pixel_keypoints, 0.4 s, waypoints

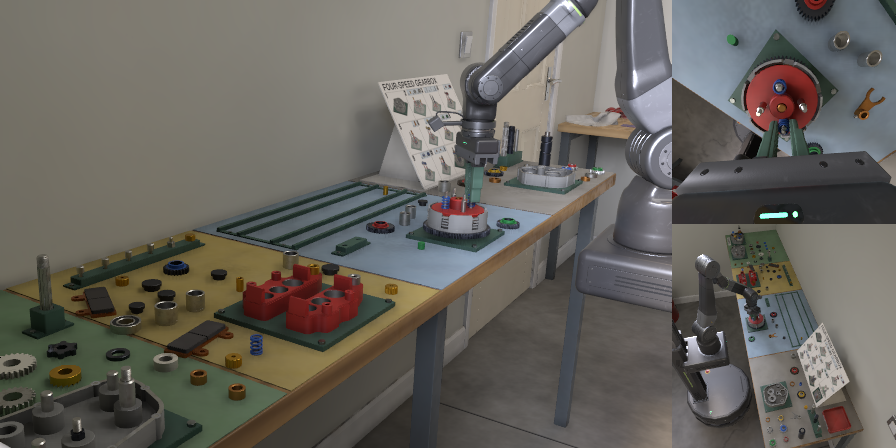R 276 -59 1499, -3 96 28, -21 -27 94, 16. Base. Camera 1283, 3 -96 -27

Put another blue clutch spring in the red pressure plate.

R639368500639461496629452505 B500500500
